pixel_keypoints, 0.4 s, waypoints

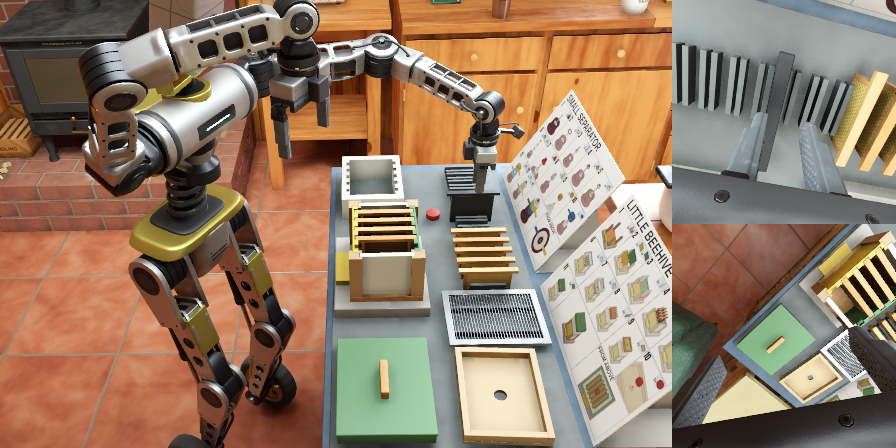R -54 -153 1128, 4 79 61, 51 -54 67, 110. L 352 -101 1624, 3 79 61, -1 61 -79, 30. Base. Camera 1877, -4 -79 -61

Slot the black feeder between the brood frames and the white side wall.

R463269500 L649374507646445507643428507 B500500500
